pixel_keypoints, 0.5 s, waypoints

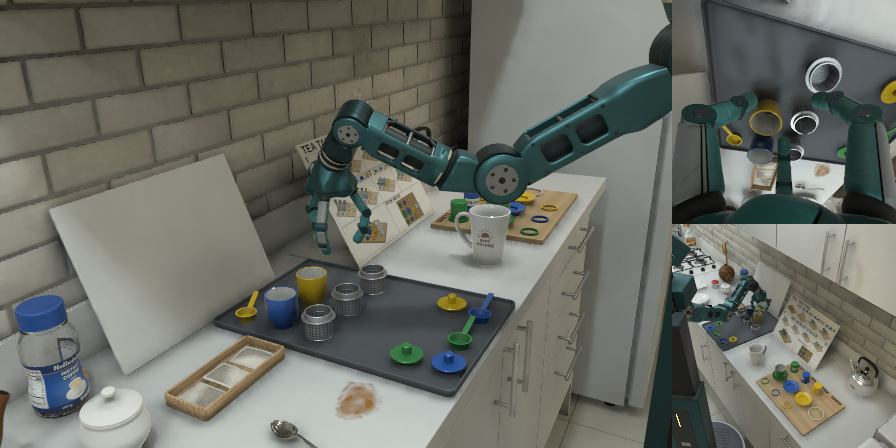R -3 28 1159, 6 94 34, 66 22 -72, 71, tips 0 -44 152, 38 22 152, -38 22 152. Base. Camera 539, -5 -94 -34

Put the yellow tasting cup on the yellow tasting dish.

R470460477457541478491560477t500499500i500500500m499500500 B500500500
